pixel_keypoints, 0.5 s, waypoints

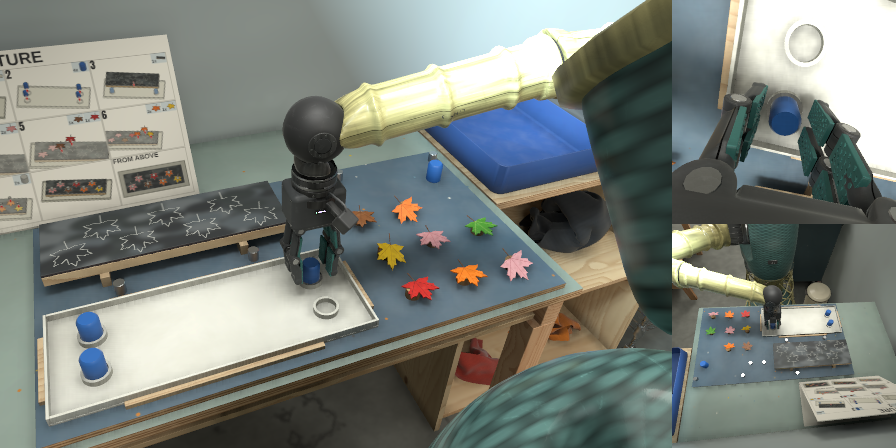R -39 59 877, -5 78 62, -92 20 -34, 44. Camera 649, 4 -78 -62

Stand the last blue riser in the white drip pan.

R479438485
